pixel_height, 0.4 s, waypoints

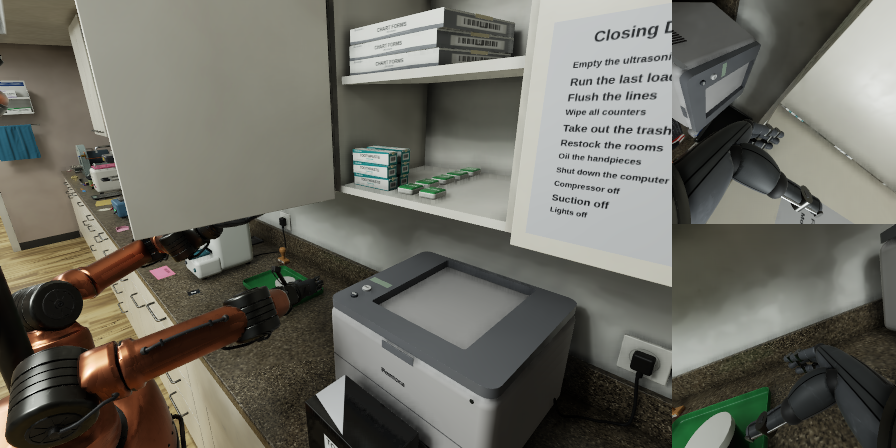R -134 583 1090, -23 33 92, 97 0 24, 81, tips 12 -11 103, 18 89 104, 3 90 106, -11 90 102. L -208 184 806, 44 -90 1, -90 -44 -3, 81, tips 13 10 103, 17 -89 104, 4 -90 105, -10 -90 102. Camera 717, -1 33 94, 100 4 0

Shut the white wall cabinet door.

R303280134t500500501i500501500m500500500r500500500 L250186537500500500500t500500500i500500501m500500500r500501500
